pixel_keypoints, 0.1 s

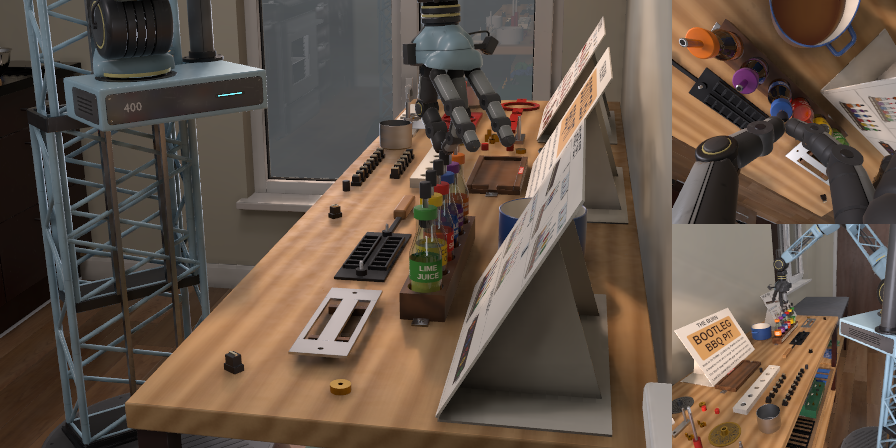R 169 -132 1536, 6 97 24, 44 19 -88, 0, tips 0 -11 175, 30 124 157, 0 11 178, -30 125 157. Base. Camera 546, -3 -95 -30

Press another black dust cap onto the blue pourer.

R605276503603390503610392503t500505498i500495504m500489495r500497503
